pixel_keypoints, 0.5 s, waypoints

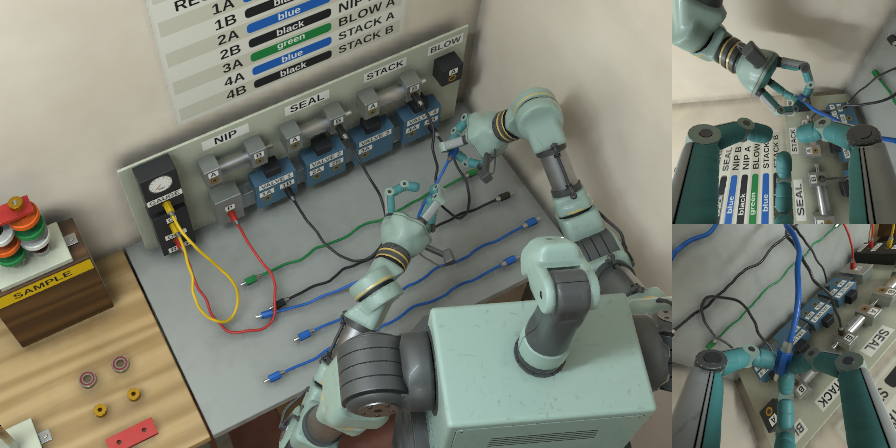R 226 -148 1831, -55 19 81, -62 -74 -25, 11, tips 0 -18 133, 9 8 131, -8 7 131. L 172 -65 1729, 43 -77 46, 39 62 68, 29, tips 0 23 133, 20 -11 132, -19 -11 133. Base. Camera 1761, -1 -51 -86

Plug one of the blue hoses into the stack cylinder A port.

R646370507602396502597385502t500509495i495494496m506494496 L565521500595461501585433498t500500500i500500500m499500501 B500500500
